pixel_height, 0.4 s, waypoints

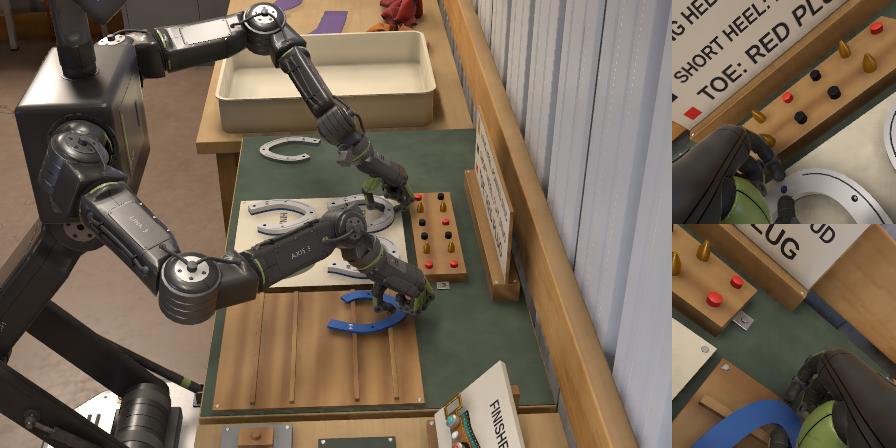R 81 1077 1370, -1 100 -1, 100 1 1, 17, tips 17 24 107, 17 69 107, 6 43 74, -10 40 66, -21 39 59. L 72 1068 1702, 0 100 -4, -100 0 3, 7, tips 18 -32 105, 18 -63 109, 6 -45 63, -10 -43 56, -22 -42 51. Base. Camera 1076, -2 54 84, 100 4 0

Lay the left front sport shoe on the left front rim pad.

R401312000500500500495t500505500i500495500m500500500r500500500l500500500 L387212006500500500493t500493498i502511494m500500500r500501500l500500500 B500500500
